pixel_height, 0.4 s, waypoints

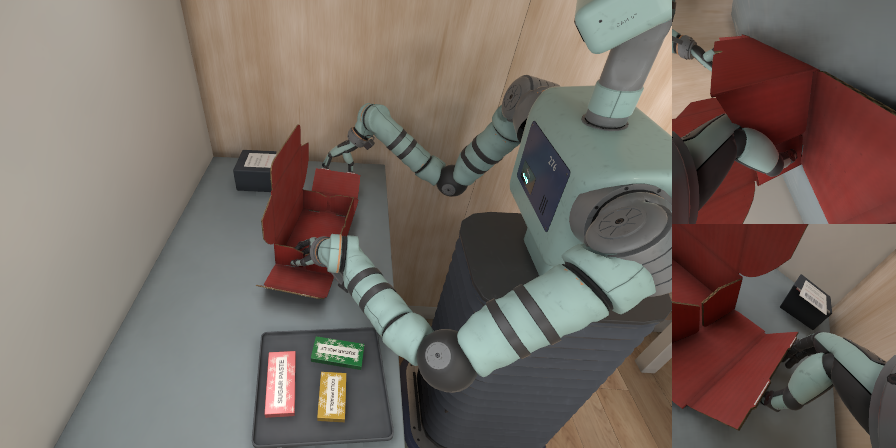R 22 677 1002, 2 98 -20, -98 6 20, 47, tips 12 10 104, 18 69 105, 3 69 105. L -89 697 663, -77 64 6, -14 -8 -99, 0, tips 14 -34 101, 18 -45 103, 3 -46 103. Base. Camera 720, 1 66 75, 100 -2 0

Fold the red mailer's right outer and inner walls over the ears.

R335177054495488529523t500490500i500515499m500510500 L292262016500500502500t501489495i500507497m500500500 B500500500
